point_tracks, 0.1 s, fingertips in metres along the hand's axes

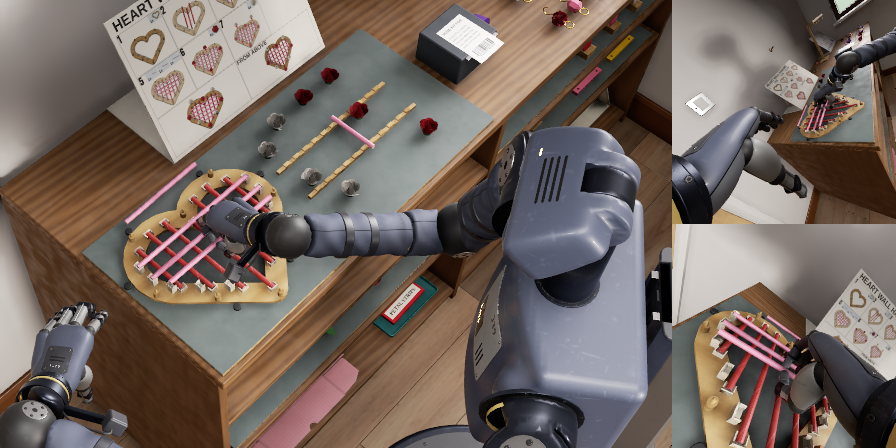R -211 35 1871, -26 41 87, -71 -69 11, 0, tips 18 38 105, 19 55 108, 6 45 63, -10 43 56, -22 42 51. L -345 186 1508, 3 18 98, -10 98 -18, 96, tips 15 12 123, 21 -106 124, 4 -106 125, -13 -107 122, -28 -104 102. Camera 1621, 5 -56 -83
0: (227.1, 214.7, 1.766)
1: (219.2, 246.9, 1.870)
2: (211.3, 239.0, 1.872)
3 thumb: (0.018, 0.038, 0.105)
4 index: (0.019, 0.055, 0.108)
5 middle: (0.006, 0.045, 0.063)
6 ring: (-0.010, 0.043, 0.056)
7 little: (-0.022, 0.042, 0.051)
10: (67.7, 349.1, 1.390)
11: (85.4, 395.7, 1.498)
12: (97.1, 313.8, 1.519)
13 thumb: (0.015, 0.012, 0.123)
14 index: (0.021, -0.106, 0.124)
15 middle: (0.004, -0.106, 0.125)
16 ring: (-0.013, -0.107, 0.122)
17 little: (-0.028, -0.104, 0.102)

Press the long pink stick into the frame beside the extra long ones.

0: (228.7, 215.8, 1.774)
1: (218.8, 248.1, 1.877)
2: (210.9, 240.1, 1.879)
3 thumb: (0.020, 0.057, 0.093)
4 index: (0.024, 0.034, 0.092)
5 middle: (0.006, 0.044, 0.063)
6 ring: (-0.011, 0.042, 0.056)
7 little: (-0.021, 0.041, 0.051)
10: (68.0, 348.6, 1.391)
11: (85.6, 395.3, 1.498)
12: (97.4, 313.4, 1.519)
